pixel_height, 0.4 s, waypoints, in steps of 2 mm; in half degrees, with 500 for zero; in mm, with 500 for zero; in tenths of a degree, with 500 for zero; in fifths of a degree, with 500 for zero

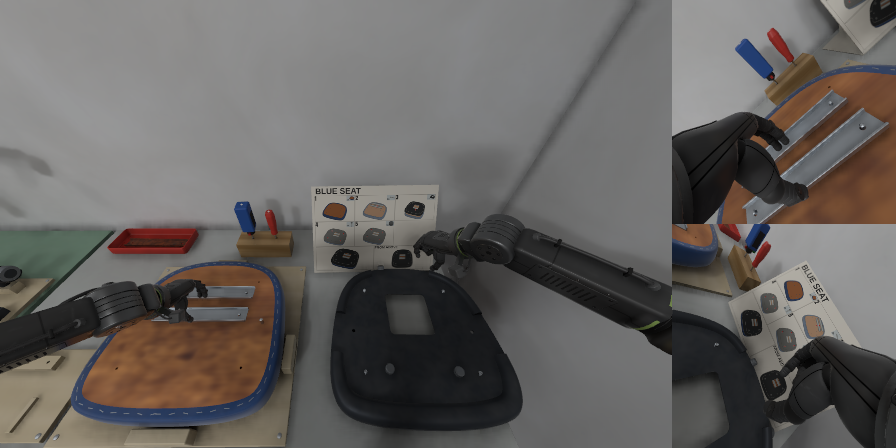R 232 460 368, 5 99 9, -56 -4 83, 21, tips 13 16 104, 13 62 105, 5 36 62, -9 34 55, -18 33 50. L -353 531 281, 1 100 0, -1 0 -100, 52, tips 13 -7 105, 20 -72 106, 5 -72 105, -9 -34 52, -18 -33 47. Base. Head 0 42. Camera 1443, 0 67 74, 100 0 0

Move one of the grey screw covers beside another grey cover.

R400259461509440492501t500499500i500501500m500501501r500500500l500500500 L235287493499504447498t500500500i500501500m500502500r500500504l500501503 B500500500
